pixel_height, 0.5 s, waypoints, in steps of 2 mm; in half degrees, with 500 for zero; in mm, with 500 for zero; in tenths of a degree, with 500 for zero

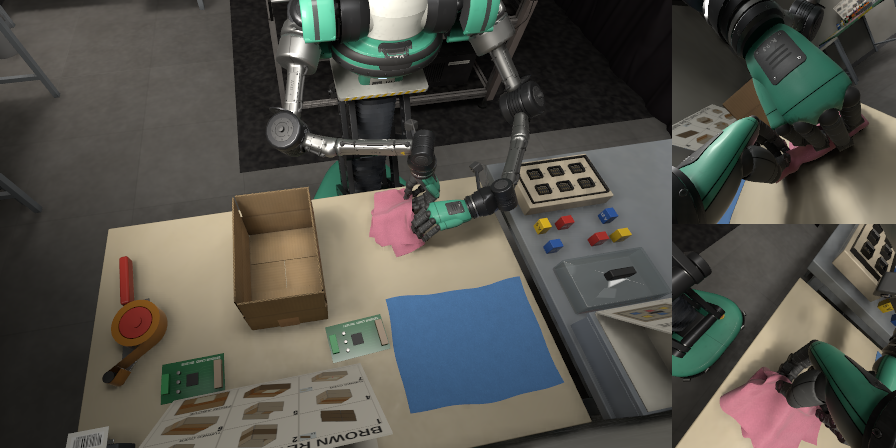R 204 856 598, -43 90 -5, 89 43 16, 0, tips 16 44 123, 22 58 126, 4 57 126, -13 51 122, -28 52 109. L 226 862 504, -43 90 -5, 89 43 17, 0, tips 15 -49 120, 18 -60 126, 3 -55 124, -13 -52 122, -27 -53 109. Base. Camera 1711, 0 86 51, 100 0 0

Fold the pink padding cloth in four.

R414197418496500509500t505533481i497477490m501488494r501499499l500500500 L426226416495500509500t504474484i501524489m502508495r500501500l500500500 B500500500
